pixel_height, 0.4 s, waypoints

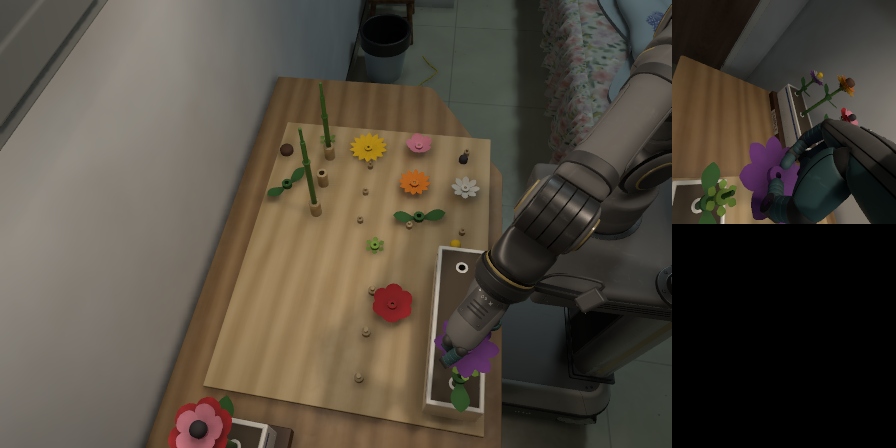R 117 599 186, 2 100 3, -78 4 -62, 7, tips 15 25 91, 15 51 92, 6 37 53. Base. Camera 878, -6 85 53, 100 7 0

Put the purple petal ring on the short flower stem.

R469352247500500500493t500504498i501495498m500500500 B500500500
